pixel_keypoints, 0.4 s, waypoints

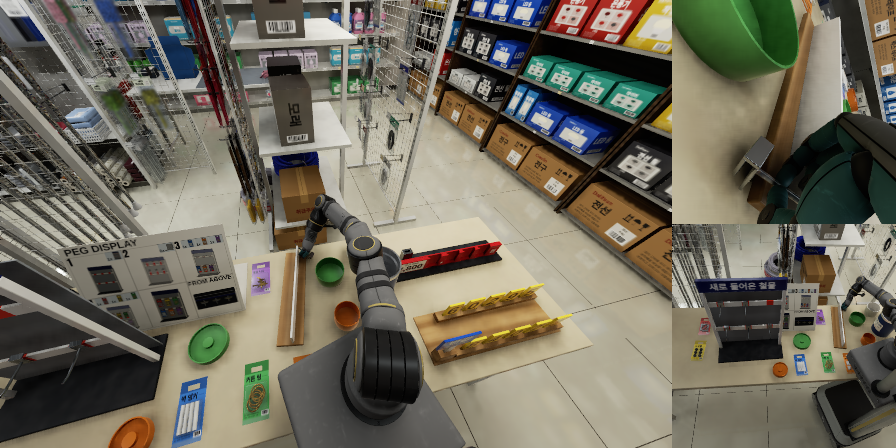R -127 116 916, -39 59 70, -24 67 -70, 0, tips 15 31 90, 16 44 91, 6 37 58. Base. Camera 764, 0 -68 -73

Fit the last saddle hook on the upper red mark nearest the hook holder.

R478508477469531484466539475t500503499i500498499m500500497 B500500500
